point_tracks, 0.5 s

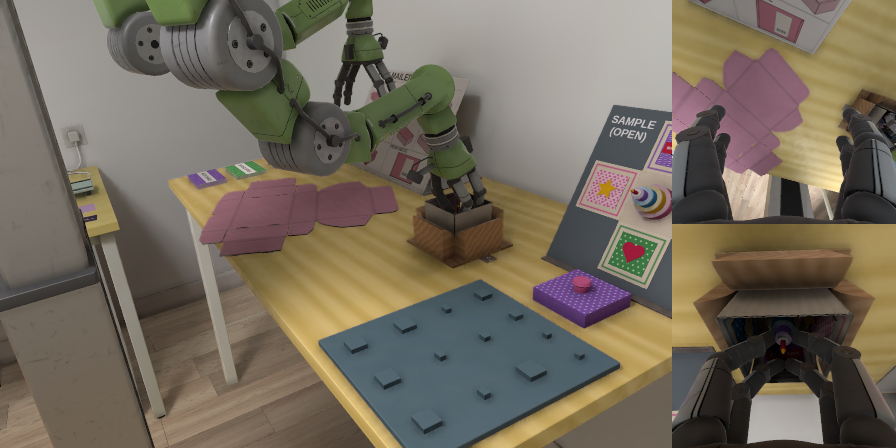R 252 -31 1032, 37 79 49, -46 -31 83, 14, tips 19 -15 146, 18 15 146, -18 8 146, -18 -7 146. L 68 -279 1211, 10 91 39, 72 21 -66, 126, tips 18 74 147, 18 -74 147, -18 -74 147, -18 74 147. Base. Camera 476, -10 -91 -39
0: (446.9, 155.6, 0.973)
1: (469.1, 210.0, 1.018)
2: (457.5, 205.0, 1.047)
3: (0.019, -0.015, 0.146)
4: (0.018, 0.015, 0.146)
5: (-0.018, 0.008, 0.146)
6: (-0.018, -0.007, 0.146)
10: (360.3, 47.7, 1.163)
11: (389.6, 103.7, 1.162)
12: (341.5, 100.4, 1.259)
13: (0.018, 0.074, 0.147)
14: (0.018, -0.074, 0.147)
15: (-0.018, -0.074, 0.147)
16: (-0.018, 0.074, 0.147)
base: (0.000, 0.000, 0.000)

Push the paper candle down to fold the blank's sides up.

0: (446.8, 156.1, 0.973)
1: (472.6, 211.9, 1.009)
2: (453.9, 203.9, 1.056)
3: (0.019, -0.026, 0.147)
4: (0.018, 0.027, 0.147)
5: (-0.018, 0.019, 0.147)
6: (-0.018, -0.020, 0.147)
10: (360.3, 47.7, 1.163)
11: (389.6, 103.8, 1.162)
12: (341.5, 100.4, 1.259)
